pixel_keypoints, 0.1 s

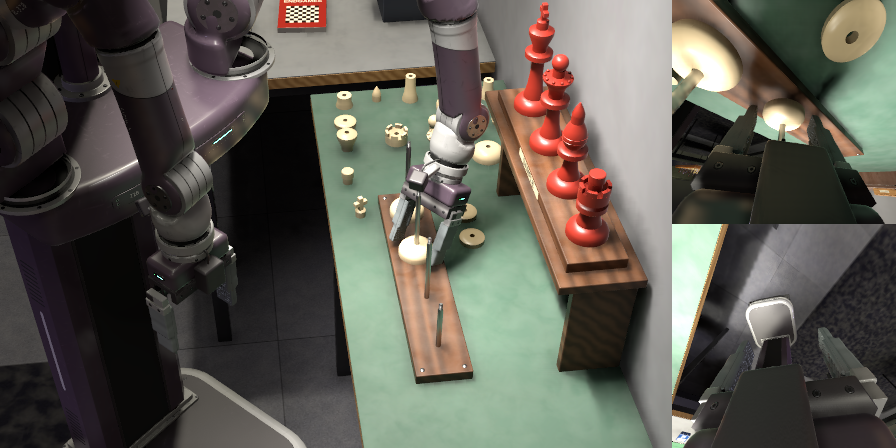R -177 118 1321, 2 75 66, -64 52 -57, 94. L 130 34 1655, -28 88 38, 70 46 -54, 73. Base. Camera 1163, -2 -75 -66

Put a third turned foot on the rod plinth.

R352534500 L603420495 B500500500
